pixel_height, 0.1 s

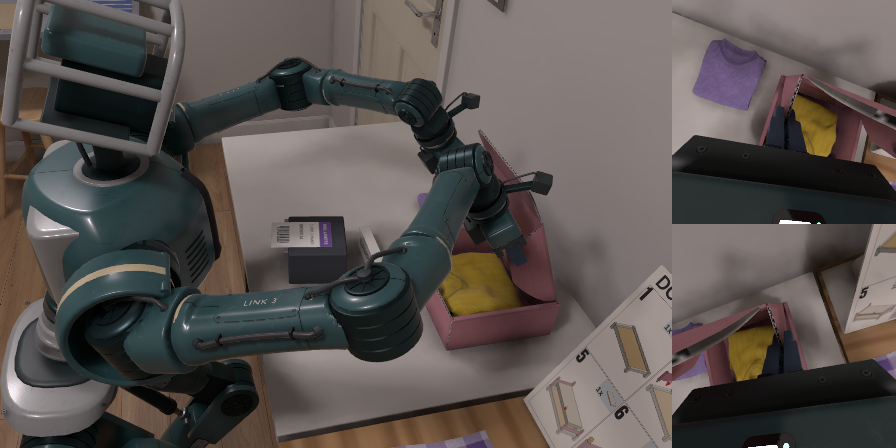R 308 642 758, 55 83 10, 13 3 -99, 3. L 258 641 956, 53 84 14, 32 -5 -94, 3. Base. Camera 830, 2 61 79, 100 -3 0

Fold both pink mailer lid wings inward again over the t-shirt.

R514257185501500496501 L463184187501500497501 B500500500
